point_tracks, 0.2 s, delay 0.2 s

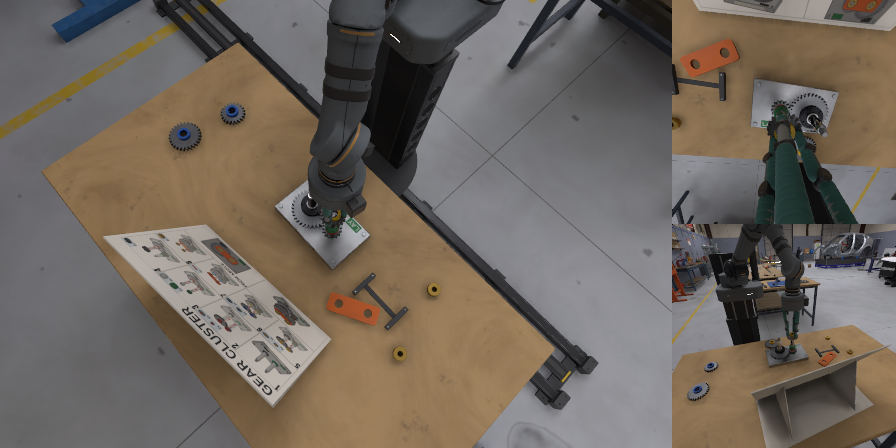R -6 -26 857, -4 32 95, -100 6 -6, 32. Base. Camera 953, 3 -33 -94
0: (334.4, 188.8, 0.744)
1: (344.4, 210.4, 0.859)
2: (320.5, 211.9, 0.856)
base: (0.000, 0.000, 0.000)

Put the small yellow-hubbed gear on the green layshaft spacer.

0: (333.7, 196.5, 0.780)
1: (341.5, 216.5, 0.895)
2: (322.3, 217.7, 0.892)
